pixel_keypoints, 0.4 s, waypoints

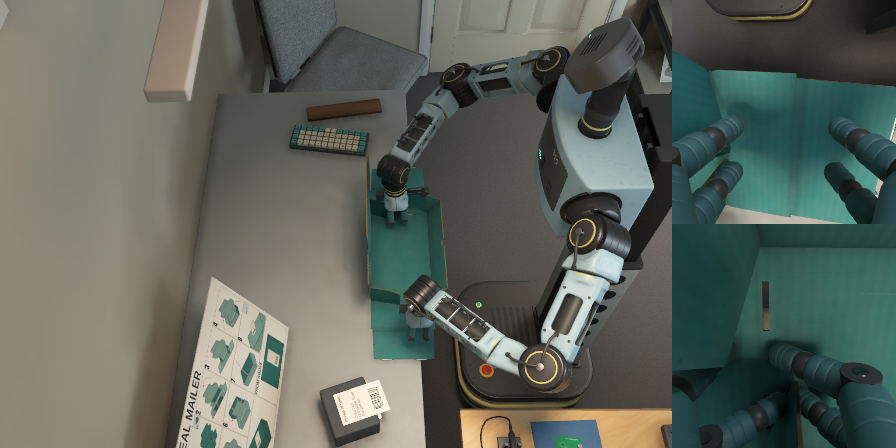R 175 -24 1914, 13 52 84, 0 85 -52, 23, tips 19 -41 135, 19 -2 126, -19 12 129, -19 -4 123. L 205 243 1695, 5 39 92, 0 92 -39, 57, tips 18 38 131, 19 -35 131, -19 -38 131, -19 38 131. Base. Camera 2409, -5 -55 -83

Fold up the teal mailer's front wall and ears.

R558454508560485504560497508t500516500i500501501m500492498r500507496 L578578527576624525575577526t500500500i500497500m500500500r500499501 B500500500
